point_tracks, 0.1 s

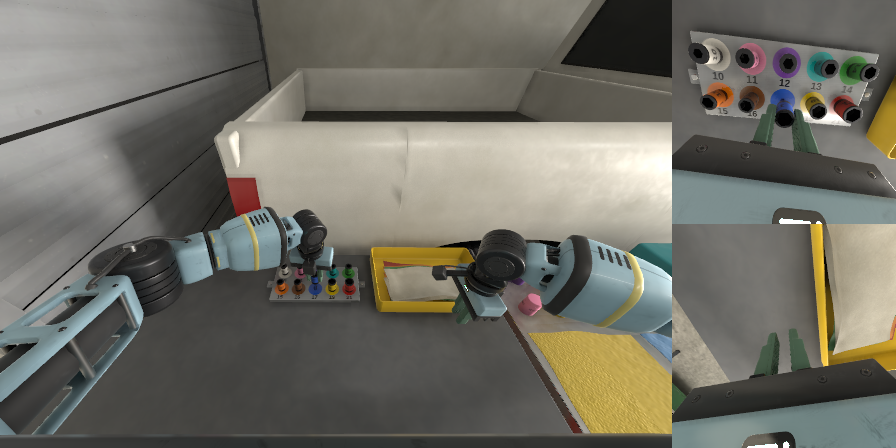R 295 215 534, 0 77 64, 0 -64 77, 15. L -65 159 678, 1 72 70, 99 9 -10, 23. Base. Head 0 40. Camera 635, 0 -77 -64
0: (479.8, 283.0, 0.458)
1: (462.2, 320.5, 0.520)
2: (455.8, 306.4, 0.547)
10: (310.4, 250.7, 0.595)
11: (320.7, 276.4, 0.676)
12: (306.7, 274.9, 0.681)
base: (0.000, 0.000, 0.000)
head: (-0.001, 0.697)

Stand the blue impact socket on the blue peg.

0: (479.9, 282.9, 0.457)
1: (462.2, 320.4, 0.520)
2: (455.8, 306.3, 0.547)
10: (310.4, 251.8, 0.597)
11: (319.4, 277.1, 0.679)
12: (307.8, 275.8, 0.683)
head: (-0.003, 0.697)
